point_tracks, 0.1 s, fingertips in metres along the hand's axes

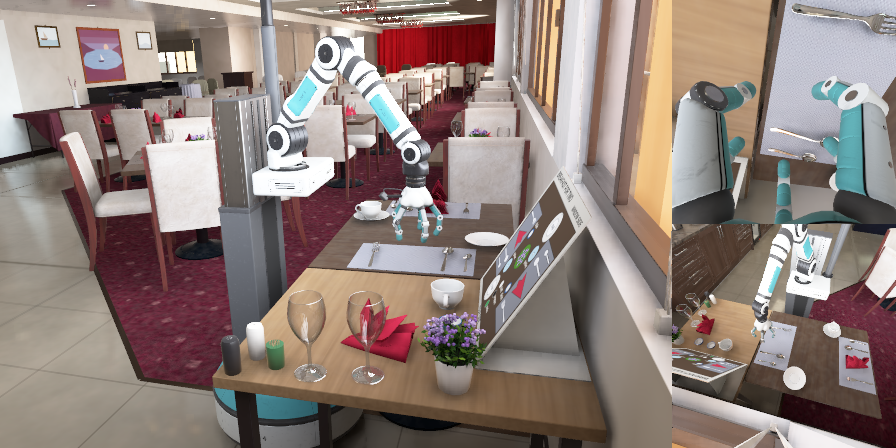R 248 25 1671, 4 95 31, 84 -20 50, 109, tips 0 -63 147, 59 -19 146, 37 50 147, -37 51 146, -59 -19 147. Base. Camera 659, -4 -95 -30
0: (414.7, 193.8, 1.635)
1: (398.3, 235.4, 1.639)
2: (430.2, 226.8, 1.704)
3 thumb: (0.000, -0.063, 0.147)
4 index: (0.059, -0.019, 0.146)
5 middle: (0.037, 0.050, 0.147)
6 ring: (-0.037, 0.051, 0.146)
7 little: (-0.059, -0.019, 0.147)
base: (0.000, 0.000, 0.000)

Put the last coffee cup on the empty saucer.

0: (420.7, 199.1, 1.585)
1: (404.3, 242.1, 1.588)
2: (436.4, 232.8, 1.654)
7 little: (-0.059, -0.019, 0.146)
